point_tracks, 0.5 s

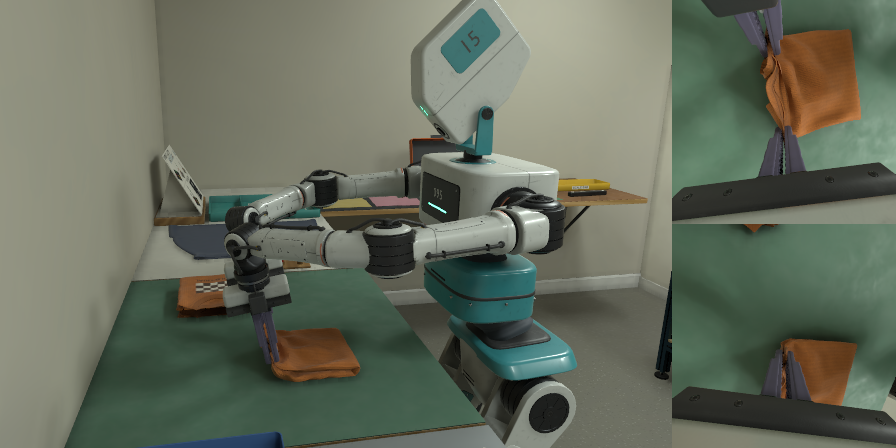R -160 238 1312, 19 96 23, 97 -22 12, 7. L -134 274 1174, 17 93 32, 97 -21 11, 5. Base. Camera 1416, 1 -97 -25
0: (255.3, 277.1, 1.285)
1: (260.8, 326.6, 1.311)
2: (272.3, 323.8, 1.314)
10: (258.5, 303.6, 1.135)
11: (276.4, 353.1, 1.175)
12: (264.7, 356.0, 1.172)
base: (0.000, 0.000, 0.000)

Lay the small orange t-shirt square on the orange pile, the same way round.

0: (265.7, 262.2, 1.282)
1: (267.8, 312.7, 1.305)
2: (279.1, 310.7, 1.308)
10: (270.0, 287.5, 1.128)
11: (283.1, 338.6, 1.169)
12: (273.6, 340.3, 1.167)
